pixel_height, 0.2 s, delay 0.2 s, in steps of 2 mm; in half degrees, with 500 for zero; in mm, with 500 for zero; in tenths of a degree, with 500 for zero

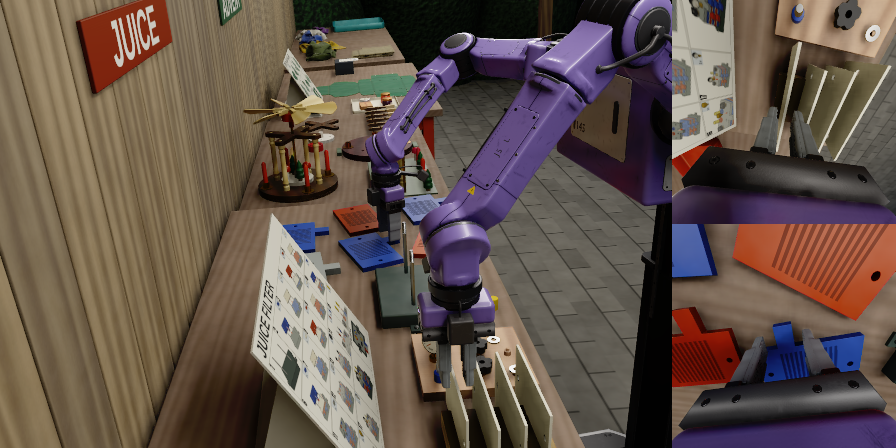R 73 666 1466, 0 100 0, 33 0 -94, 51. L 119 573 763, 0 100 0, 100 0 2, 21. Base. Camera 1548, -3 40 92, 100 8 0

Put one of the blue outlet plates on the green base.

R389234435500499499500 L456382480500500500500 B500500500
